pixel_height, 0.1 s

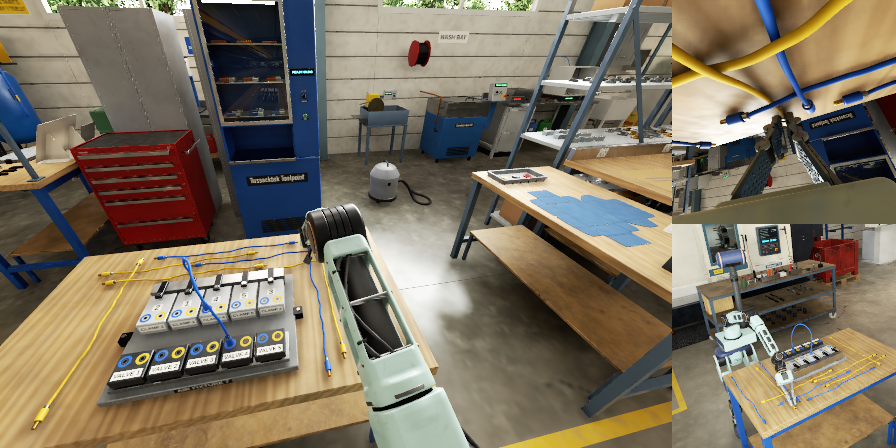R -78 646 859, 0 64 77, -100 0 0, 9. Base. Head -12 33. Camera 669, 0 55 83, 100 0 0

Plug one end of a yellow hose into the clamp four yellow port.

R316239022500500500491 B500500500
